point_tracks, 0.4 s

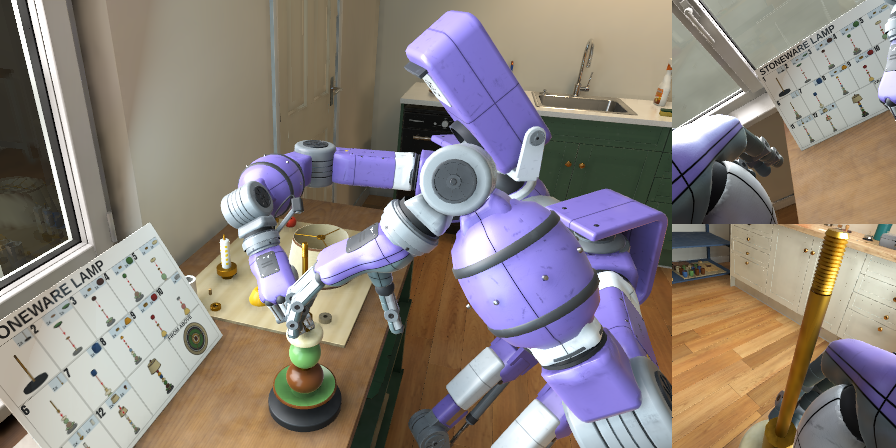R -57 165 850, 35 81 47, 15 44 -88, 20, tips 15 29 124, 24 64 125, 7 64 125, -10 40 61. L 13 116 585, -3 90 44, 100 7 -7, 96, tips 15 12 123, 21 -106 124, 4 -106 125, -13 -107 122. Base. Camera 722, 3 -90 -44
0: (274.4, 264.8, 0.794)
1: (301.6, 310.7, 0.868)
2: (303.8, 324.6, 0.833)
3: (0.015, 0.029, 0.124)
4: (0.024, 0.064, 0.125)
5: (0.007, 0.064, 0.125)
6: (-0.010, 0.040, 0.061)
10: (350.4, 230.7, 0.532)
11: (394.5, 323.5, 0.581)
12: (298.4, 315.9, 0.589)
13: (0.015, 0.012, 0.123)
14: (0.021, -0.106, 0.124)
15: (0.004, -0.106, 0.125)
16: (-0.013, -0.107, 0.122)
base: (0.000, 0.000, 0.000)

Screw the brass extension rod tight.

0: (279.3, 255.3, 0.822)
1: (306.1, 313.7, 0.861)
2: (298.5, 321.0, 0.841)
3: (0.016, 0.042, 0.120)
4: (0.023, 0.058, 0.123)
5: (0.006, 0.057, 0.122)
6: (-0.010, 0.041, 0.057)
10: (350.5, 231.2, 0.532)
11: (394.6, 324.0, 0.581)
12: (298.5, 316.4, 0.589)
